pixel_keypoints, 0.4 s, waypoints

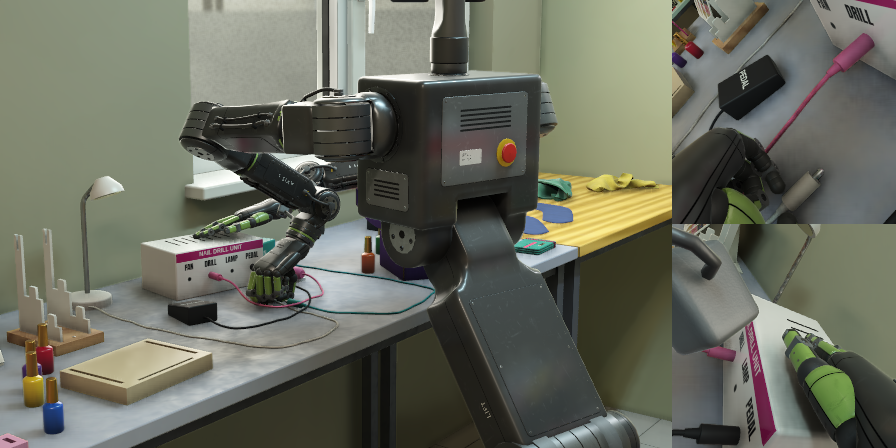R -194 69 2253, -24 97 -6, -92 -24 -30, 31, tips 55 104 75, 27 145 95, 4 153 102, -18 146 97, -40 123 85. L -124 162 2096, 1 98 20, 80 -13 58, 8, tips 17 -30 106, 18 -63 108, 6 -43 74, -10 -41 64, -21 -39 58. Base. Camera 573, 0 -98 -20

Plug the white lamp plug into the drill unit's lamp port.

R420482499421568497405565499t500500500i500501499m505489511r508472521l498495505 L436534500444621500430625499t500500500i500500500m500500500r500501502l500500502 B500500500
